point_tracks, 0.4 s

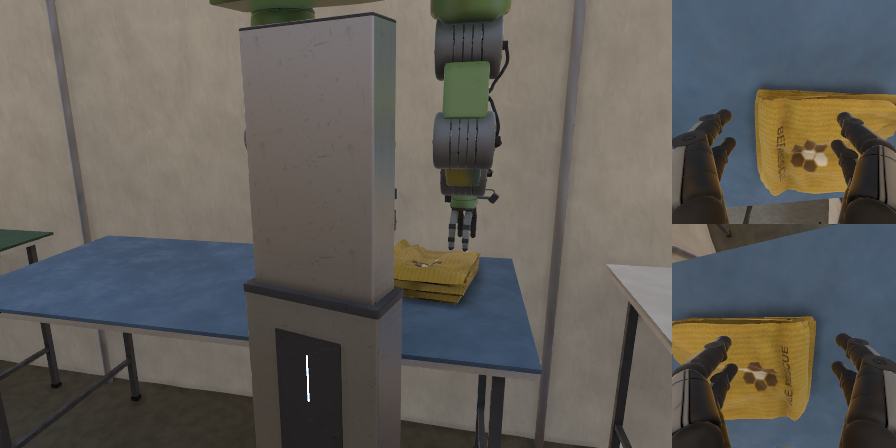R 356 42 1344, 2 97 25, -41 24 -88, 117, tips 19 -67 147, 18 66 147, -18 66 147, -18 -66 147. L 134 24 1440, 3 97 25, 41 -24 88, 118, tips 18 67 147, 18 -67 147, -18 -67 147, -18 67 147. Base. Camera 548, -2 -97 -24
0: (463.5, 196.0, 1.315)
1: (465.7, 231.9, 1.405)
2: (457.1, 244.7, 1.284)
3: (0.019, -0.067, 0.147)
4: (0.018, 0.066, 0.147)
5: (-0.018, 0.066, 0.147)
6: (-0.018, -0.066, 0.147)
10: (379.4, 191.8, 1.410)
11: (386.9, 225.6, 1.501)
12: (371.9, 237.1, 1.379)
13: (0.018, 0.067, 0.147)
14: (0.018, -0.067, 0.147)
15: (-0.018, -0.067, 0.147)
16: (-0.018, 0.067, 0.147)
base: (0.000, 0.000, 0.000)

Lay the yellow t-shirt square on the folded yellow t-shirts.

0: (472.9, 180.5, 1.322)
1: (474.9, 216.9, 1.416)
2: (466.6, 228.9, 1.287)
3: (0.019, -0.074, 0.146)
4: (0.018, 0.074, 0.146)
5: (-0.018, 0.074, 0.146)
6: (-0.018, -0.074, 0.146)
10: (377.1, 176.5, 1.436)
11: (384.7, 210.6, 1.529)
12: (368.9, 220.9, 1.400)
13: (0.018, 0.075, 0.147)
14: (0.018, -0.074, 0.147)
15: (-0.018, -0.074, 0.147)
16: (-0.018, 0.074, 0.147)
